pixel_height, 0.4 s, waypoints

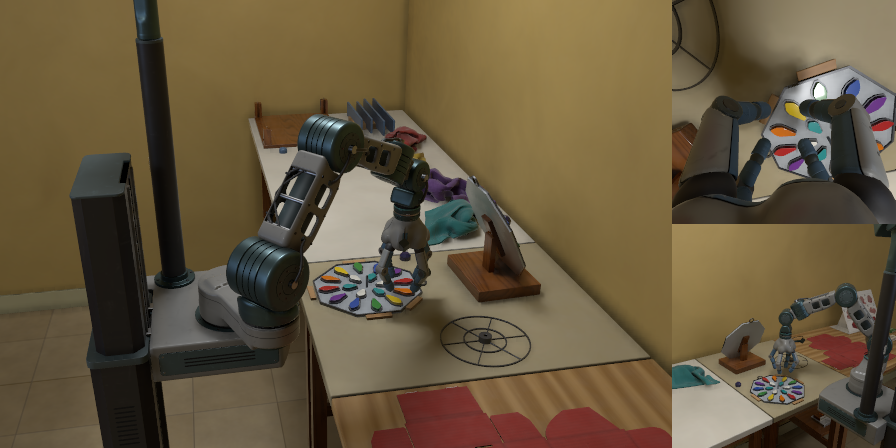R 155 818 1475, 0 100 0, -61 0 79, 59, tips 0 -36 158, 40 0 158, 0 42 158, -41 0 158. Base. Camera 884, 0 42 91, 100 0 0

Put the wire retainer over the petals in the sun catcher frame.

R419285066500497499483t500507499i490500499m500489499r510500499 B500500500
